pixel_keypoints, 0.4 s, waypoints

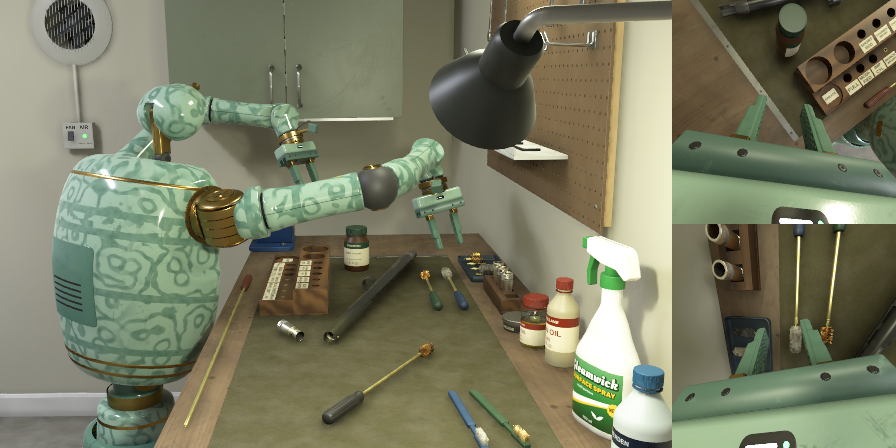R 270 42 1719, 27 96 -1, -95 26 -17, 41. L -72 -103 1949, 36 91 -18, -74 16 -65, 44. Base. Camera 1397, -1 -98 -20

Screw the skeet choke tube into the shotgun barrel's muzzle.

R619455489648519468627525459 L457383500 B500500500
